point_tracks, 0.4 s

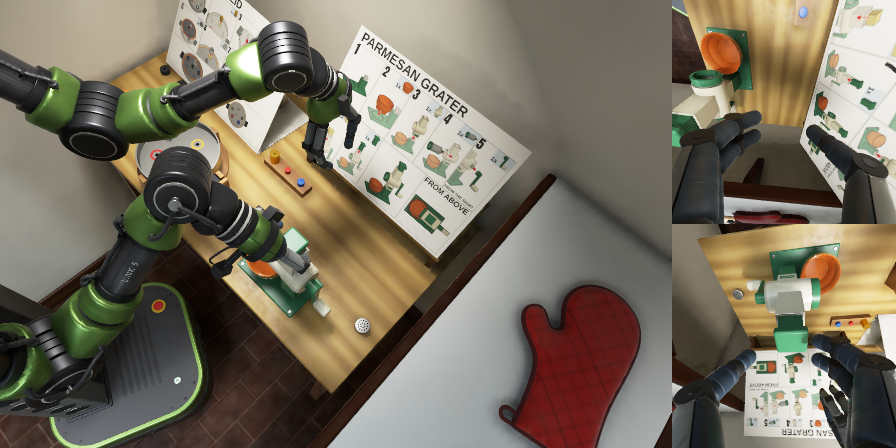R -81 33 709, 27 16 95, -70 -64 30, 61, tips 0 -40 145, 12 38 146, -12 38 146. L 0 -138 809, 10 63 77, 69 -60 40, 49, tips 0 33 145, 12 -32 146, -12 -32 146. Camera 961, 10 -43 -90
0: (254.4, 233.1, 0.595)
1: (303.0, 259.1, 0.697)
2: (270.8, 227.3, 0.721)
3: (0.000, -0.040, 0.145)
4: (0.012, 0.038, 0.146)
5: (-0.012, 0.038, 0.146)
10: (327.8, 95.8, 0.717)
11: (347.5, 140.9, 0.823)
12: (322.5, 160.0, 0.796)
13: (0.000, 0.033, 0.145)
14: (0.012, -0.032, 0.146)
15: (-0.012, -0.032, 0.146)

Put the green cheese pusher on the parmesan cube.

0: (269.5, 277.7, 0.503)
1: (323.0, 300.4, 0.604)
2: (285.1, 262.1, 0.629)
3: (0.000, -0.039, 0.145)
5: (-0.012, 0.038, 0.147)
10: (327.9, 96.0, 0.717)
11: (347.6, 141.0, 0.823)
12: (322.6, 160.2, 0.795)
13: (0.000, 0.034, 0.145)
